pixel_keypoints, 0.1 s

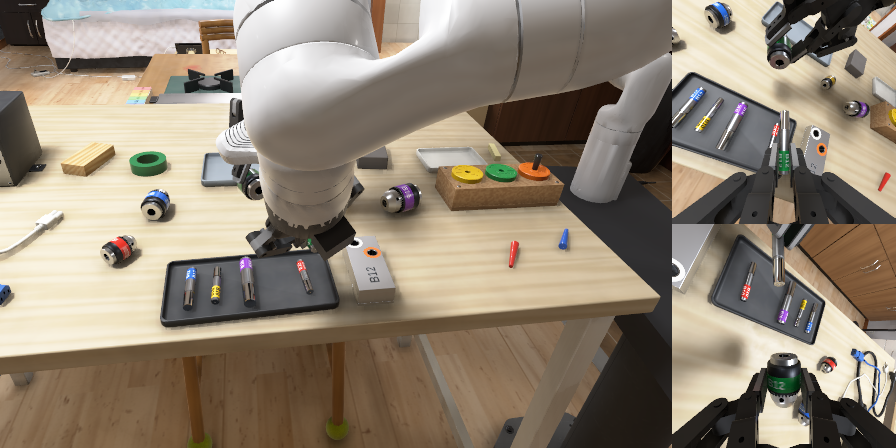R -108 -74 651, -38 92 9, -69 -21 -69, 35. L -34 8 534, -6 29 96, 81 -54 22, 11. Camera 413, 5 -83 -56

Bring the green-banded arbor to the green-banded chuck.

R464286488436415448426406481 L476446490485475495473495502
